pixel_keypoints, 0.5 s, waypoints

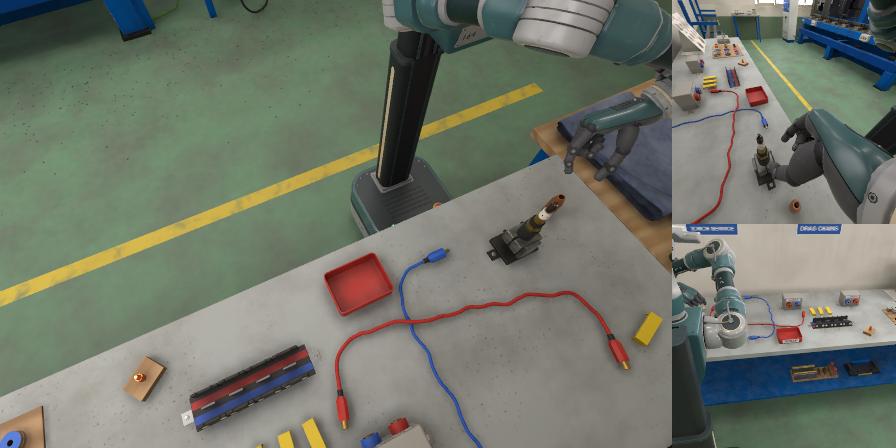R 463 -99 659, -14 85 51, -96 -25 14, 22, tips 15 21 125, 15 74 125, 6 44 74, -10 40 66, -22 39 59. Base. Camera 1608, -3 -46 -89

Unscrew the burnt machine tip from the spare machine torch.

R764369523729465495713453498t501506499i501493499m500500499r500500500l500500499 B500500500
